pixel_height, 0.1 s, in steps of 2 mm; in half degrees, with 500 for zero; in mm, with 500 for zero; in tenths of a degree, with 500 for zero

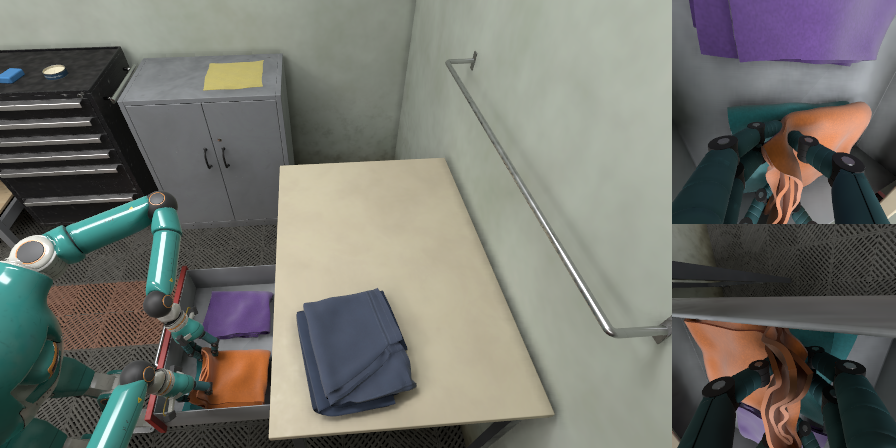R -367 1084 360, 37 91 15, -92 39 -8, 5, tips 0 -12 145, 12 13 145, -12 8 149. L -373 1083 471, 41 89 -19, 91 -40 8, 4, tips 0 12 145, 12 -10 146, -12 -9 148. Base. Camera 1802, 0 74 67, 100 0 0

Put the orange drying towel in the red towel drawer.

R203392359500500500495t500521490i500490495m500478489 L210353360500500500496t500479489i500515493m500521489 B500500500
